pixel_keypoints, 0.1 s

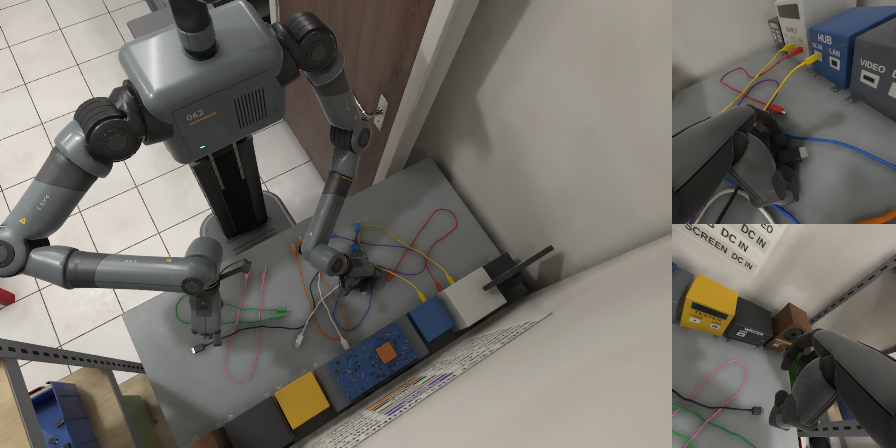R -292 240 1064, -16 37 91, 1 93 -37, 16, tips 17 24 108, 26 69 109, 6 44 75, -13 40 67. L 80 190 1375, 1 61 79, -88 37 -28, 16, tips 17 -24 108, 26 -69 108, 6 -44 74, -13 -40 67. Base. Camera 1342, 7 -35 -93

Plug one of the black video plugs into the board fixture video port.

R374633500t500500500i500500500m500500500r500500499 L526559501520592502528587500t500495500i499504501m500500500r500500500 B500500500
